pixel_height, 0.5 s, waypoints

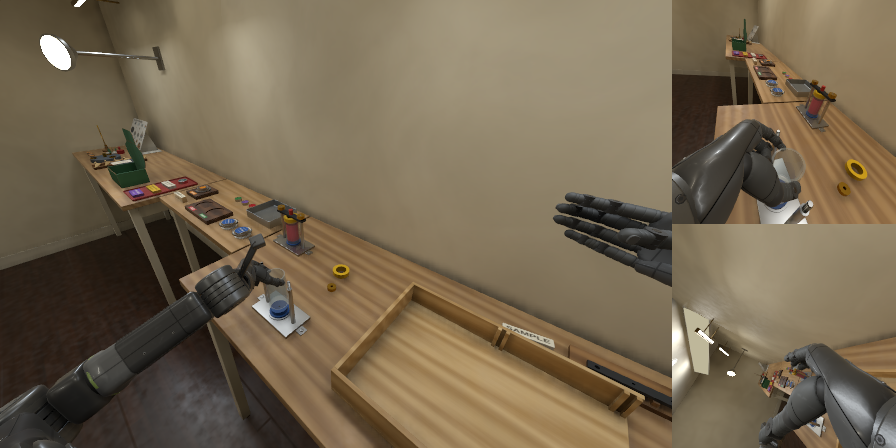R 308 141 270, -94 -15 32, 30 11 95, 96, tips 15 -12 123, 21 106 124, 4 106 125, -13 107 122, -28 104 102. L -165 451 527, 52 68 51, 70 0 -71, 32, tips 15 -15 124, 15 -79 126, 6 -45 63, -10 -43 56, -22 -42 51. Base. Head 27 29. Camera 596, 0 49 87, 100 0 0

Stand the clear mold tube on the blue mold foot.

R598216455 L273277137500500500485t501482497i502518497m500500500r500500500l500500500 B500500500
